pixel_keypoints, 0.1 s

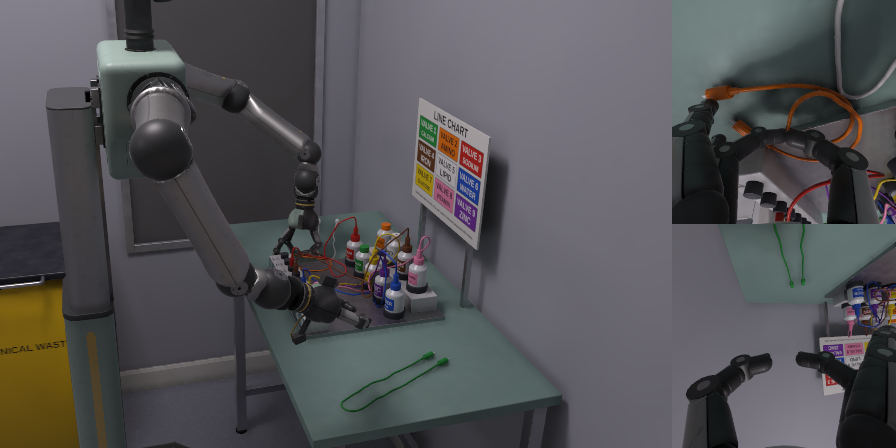R 49 186 1541, 74 28 62, -53 -34 78, 24, tips 0 -22 129, 23 99 132, 0 20 131, -23 102 129. L -107 96 2265, -9 98 18, 99 11 -13, 0, tips 0 10 130, 23 -79 144, 0 -4 131, -23 -78 145. Base. Camera 993, 3 -92 -39

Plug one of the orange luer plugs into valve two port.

R479614500528639502518627498t500500500i500504496m500500500r500499500 L467488500469546500460545500t500482486i500501501m500526477r500500500 B500500500
